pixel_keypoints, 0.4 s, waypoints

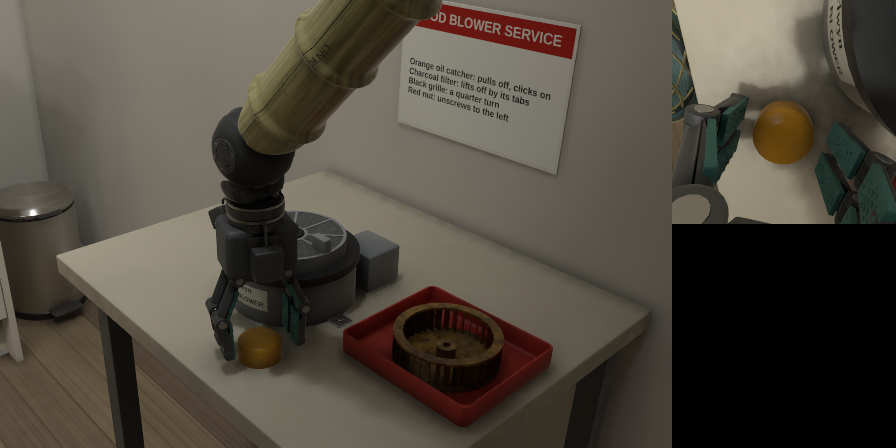R -90 127 875, -2 90 43, 93 -15 35, 72. Camera 532, 2 -90 -44

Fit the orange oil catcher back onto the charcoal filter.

R420538505
